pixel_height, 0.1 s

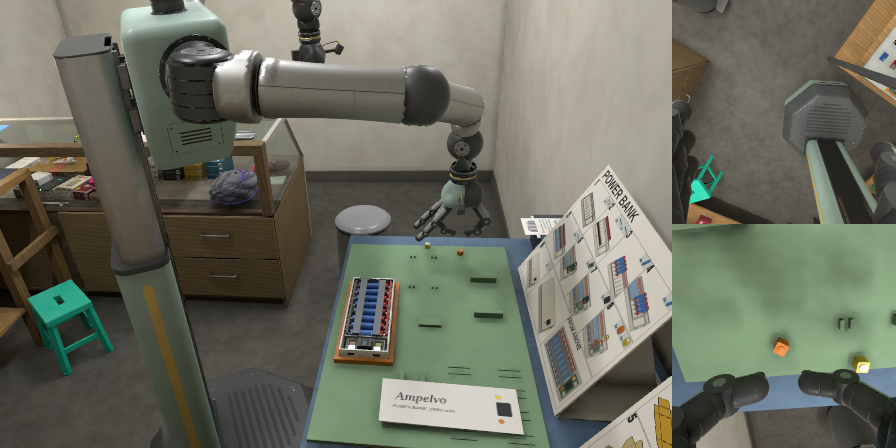R 248 673 1075, 0 100 0, -99 0 16, 19, tips 0 -19 129, 23 95 135, 0 17 131, -23 103 129. L -90 433 1478, 0 100 0, 34 0 -94, 126, tips 0 76 145, 23 -74 147, 0 -74 147, -23 -74 147. Base. Camera 735, -3 50 87, 100 7 0

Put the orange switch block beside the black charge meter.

R459237055500516500499t500501500i500504496m500500500r500500500 L314095302 B500500500
